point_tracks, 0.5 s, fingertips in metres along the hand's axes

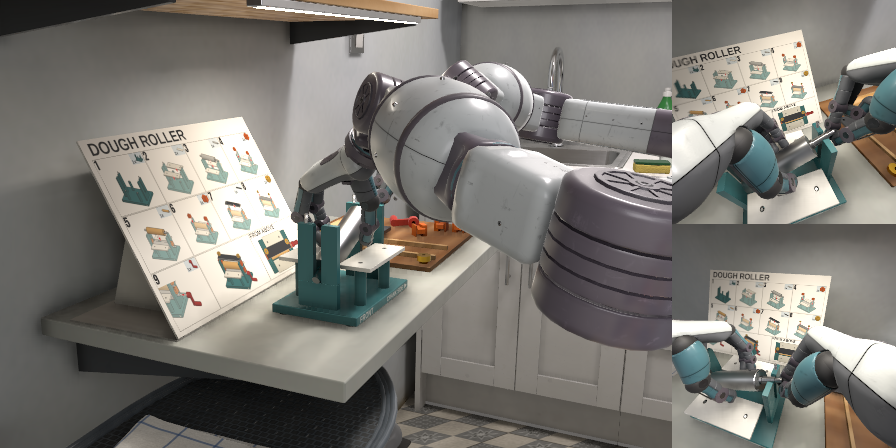R 57 -32 1196, -22 95 -24, -90 -11 42, 0, tips 18 52 151, 25 64 155, 9 56 79. L 13 13 1114, 16 83 53, 90 10 -43, 47, tips 22 -24 153, 30 -92 155, 6 -92 155. Base. Camera 1249, 0 -97 -23
0: (384.5, 137.7, 1.224)
1: (375.0, 204.6, 1.192)
2: (363.9, 203.4, 1.200)
3 thumb: (0.018, 0.052, 0.151)
4 index: (0.025, 0.064, 0.155)
5 middle: (0.009, 0.056, 0.079)
10: (330.7, 163.6, 1.050)
11: (363.3, 233.6, 1.100)
12: (324.3, 229.3, 1.129)
13 thumb: (0.022, -0.024, 0.153)
14 index: (0.030, -0.092, 0.155)
15 middle: (0.006, -0.092, 0.155)
base: (0.000, 0.000, 0.000)

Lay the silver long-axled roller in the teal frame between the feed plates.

0: (385.6, 156.6, 1.236)
1: (376.2, 223.3, 1.203)
2: (365.2, 222.0, 1.212)
3 thumb: (0.022, 0.058, 0.150)
4 index: (0.027, 0.053, 0.151)
5 middle: (0.009, 0.056, 0.077)
10: (328.5, 139.1, 1.035)
11: (361.6, 211.2, 1.084)
12: (322.3, 207.4, 1.113)
